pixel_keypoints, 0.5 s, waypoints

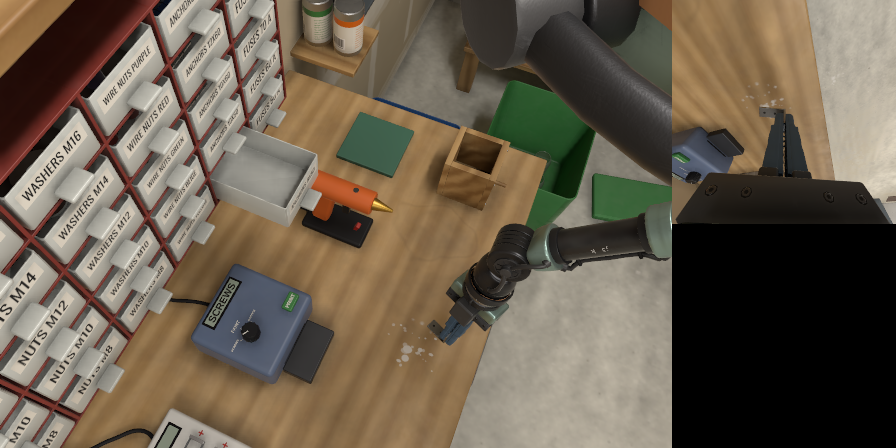R 188 184 960, -20 60 77, 66 66 -34, 2. Camera 1025, 0 -48 -88

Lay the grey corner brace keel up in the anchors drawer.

R603496329567556353572571351
